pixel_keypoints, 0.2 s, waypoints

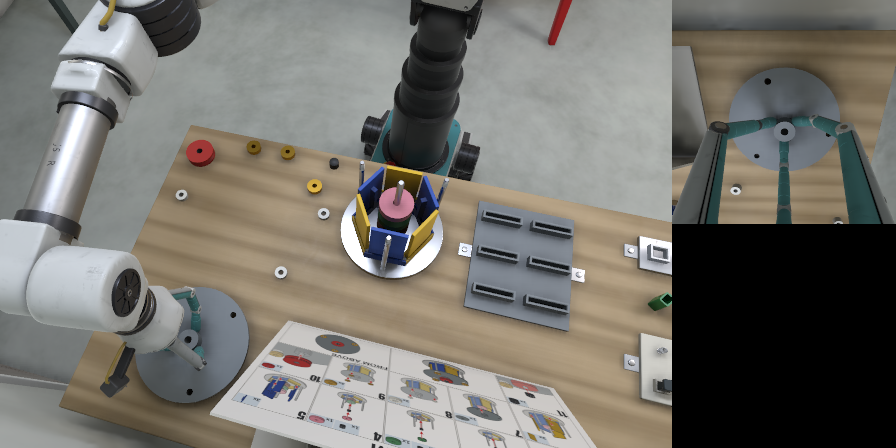R -228 183 702, 3 41 91, -71 -63 31, 28, tips 0 -19 200, 18 10 200, -18 11 200. Camera 738, -3 -41 -91

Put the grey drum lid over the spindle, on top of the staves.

R324649502360683505348663498t500511496i485491494m518490494
